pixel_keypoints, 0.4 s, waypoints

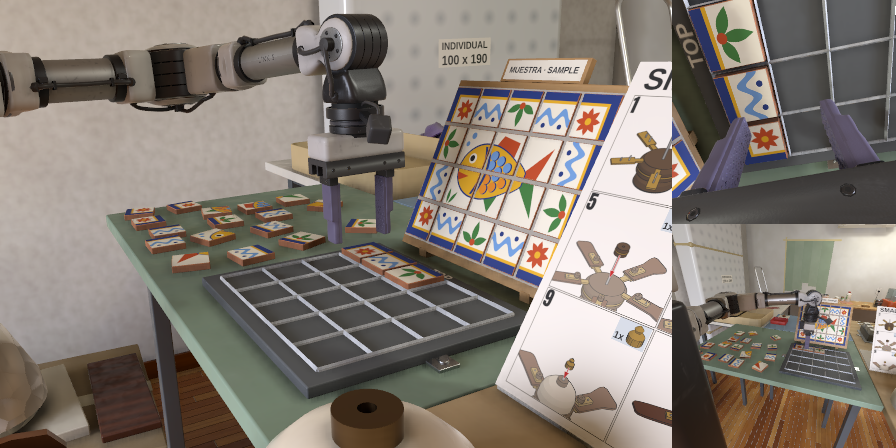R 30 5 793, 5 96 26, -87 17 -46, 60. Base. Camera 285, -4 -96 -26

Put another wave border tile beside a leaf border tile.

R425366609456488606405502605 B500500500
